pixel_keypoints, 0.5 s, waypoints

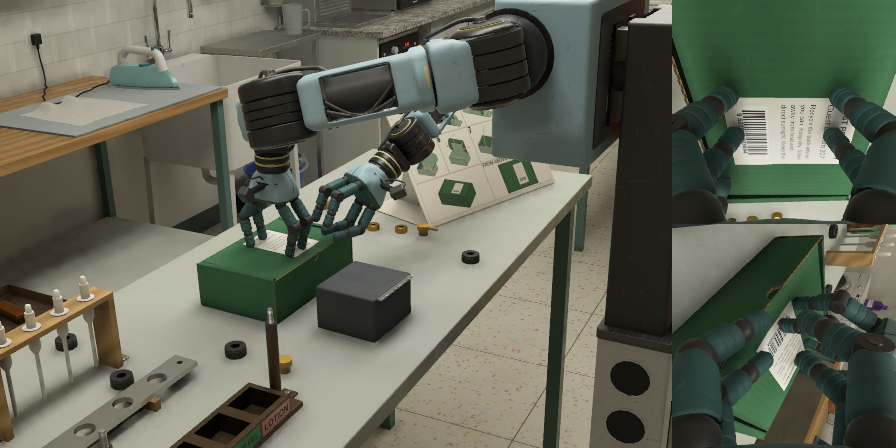R -13 2 1515, -68 69 -25, -47 -67 -58, 18, tips 19 -17 131, 19 17 131, -19 17 131, -19 -17 131. L -105 30 1512, 1 93 38, -85 -18 49, 66, tips 19 41 131, 19 -41 131, -19 -41 131, -19 42 131. Base. Camera 662, -4 -93 -36

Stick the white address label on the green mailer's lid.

R572367525533442525525423527t500499500i500500500m500500500r500500501 L443414500433505495459514504t500484499i500519498m500518499r500482499 B500500500
